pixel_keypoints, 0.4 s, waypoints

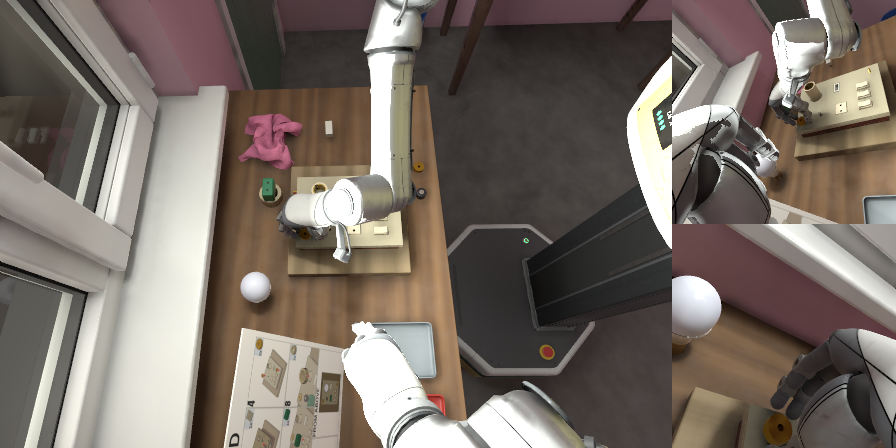R -64 20 838, 2 36 93, -95 -27 13, 31, tips 15 27 134, 25 75 135, 6 75 135, -11 46 63. L 61 197 547, 3 37 93, 50 80 -33, 74, tips 9 10 133, 16 -112 134, 6 -47 80, -11 -43 71. Base. Camera 871, -3 -37 -93

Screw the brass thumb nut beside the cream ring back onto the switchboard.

R462477502480503510456520492t500499500i500501500m501501500r500498506 L552706500t500500500i500500500m500501500r500500500 B500500500
